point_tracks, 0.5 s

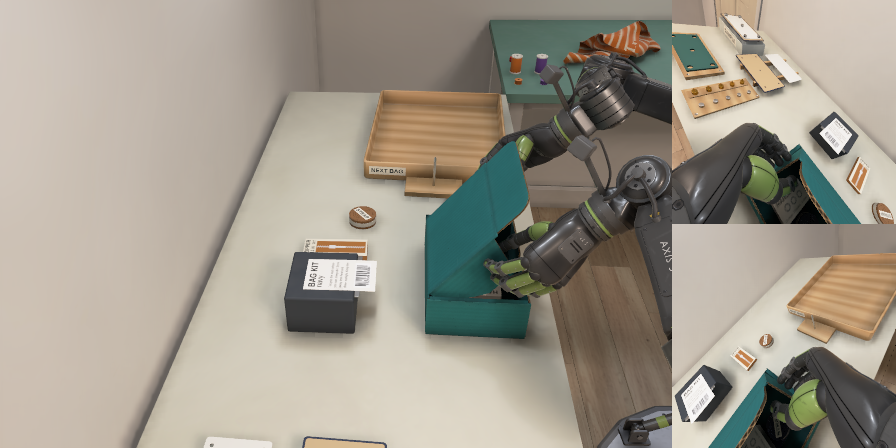R 262 -70 1102, -63 78 -3, -31 -22 92, 25, tips 15 27 125, 21 67 125, 4 67 125, -13 68 121, -28 69 110. L 239 47 937, -50 14 86, 52 -74 42, 21, tips 15 -29 125, 21 -65 125, 4 -65 125, -12 -66 121, -27 -67 109. Base. Camera 748, -4 -81 -58
0: (530.8, 128.1, 1.106)
1: (494.7, 184.3, 1.082)
2: (480.7, 180.1, 1.123)
3: (0.015, 0.027, 0.125)
4: (0.021, 0.067, 0.125)
5: (0.004, 0.067, 0.125)
6: (-0.013, 0.068, 0.121)
7: (-0.028, 0.069, 0.110)
10: (564.9, 246.5, 0.835)
11: (504.4, 244.7, 0.946)
12: (493.0, 266.2, 0.929)
13: (0.015, -0.029, 0.125)
14: (0.021, -0.065, 0.125)
15: (0.004, -0.065, 0.125)
16: (-0.012, -0.066, 0.121)
17: (-0.027, -0.067, 0.109)
base: (0.000, 0.000, 0.000)

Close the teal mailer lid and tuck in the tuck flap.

0: (536.9, 89.8, 1.090)
1: (522.8, 162.2, 1.061)
2: (478.7, 141.9, 1.154)
3: (0.015, -0.012, 0.123)
4: (0.021, 0.103, 0.124)
5: (0.004, 0.107, 0.126)
6: (-0.012, 0.106, 0.122)
7: (-0.028, 0.104, 0.102)
10: (592.2, 221.0, 0.766)
11: (542.3, 226.7, 0.888)
12: (519.3, 253.7, 0.865)
13: (0.015, -0.020, 0.125)
14: (0.021, -0.073, 0.125)
15: (0.004, -0.074, 0.125)
16: (-0.012, -0.074, 0.121)
17: (-0.027, -0.076, 0.109)
